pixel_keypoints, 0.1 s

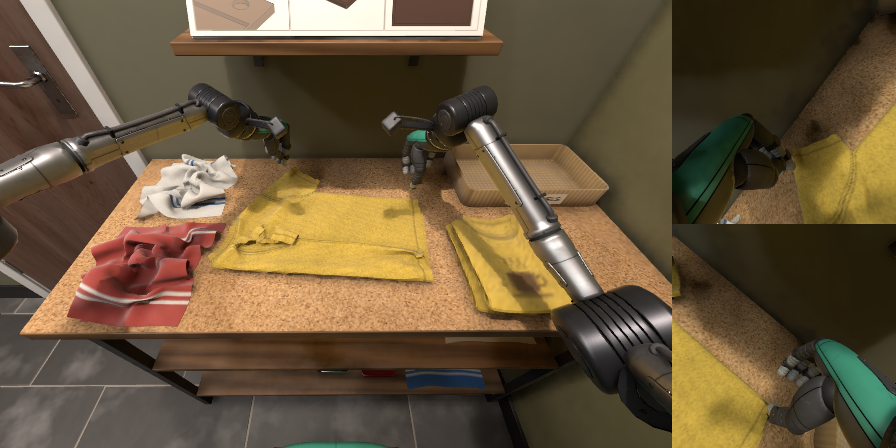R 167 -106 613, 0 68 73, -5 -73 68, 37, tips 15 22 124, 21 74 125, 4 75 125, -13 74 122, -28 76 109. L -127 -148 651, 5 58 81, -42 75 -51, 0, tips 13 -59 117, 20 -46 123, 3 -50 124, -13 -55 122, -28 -57 110. Base. Head 0 38. Camera 1256, 0 -68 -74

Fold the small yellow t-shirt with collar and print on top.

R587358506577443509572422500t500508499i500495500m500497500r500500500l500499500 L440336524444414505457396529t501536507i501471503m500480502r500481500l500482499 B500500500
